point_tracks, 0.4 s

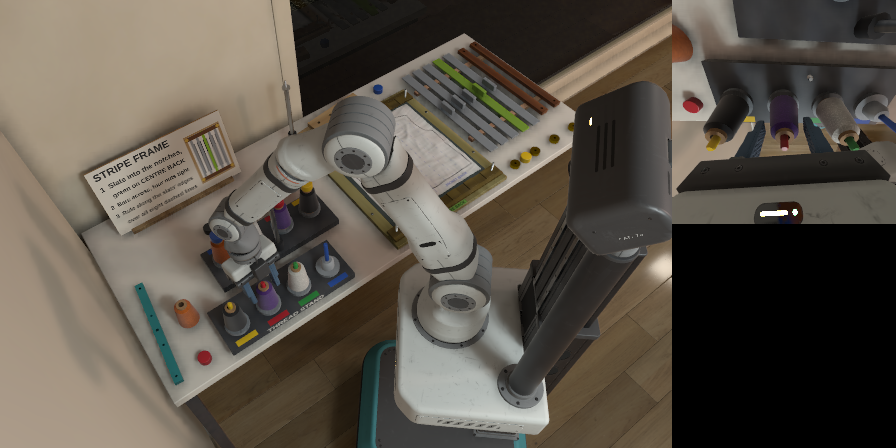R -161 144 1251, 19 69 70, 73 -58 36, 54. Base. Camera 1998, -4 -57 -82
0: (246.4, 252.5, 1.167)
1: (249.6, 298.1, 1.238)
2: (275.5, 277.5, 1.265)
base: (0.000, 0.000, 0.000)

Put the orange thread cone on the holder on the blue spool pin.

0: (242.2, 239.5, 1.126)
1: (245.5, 287.3, 1.197)
2: (272.4, 266.3, 1.224)
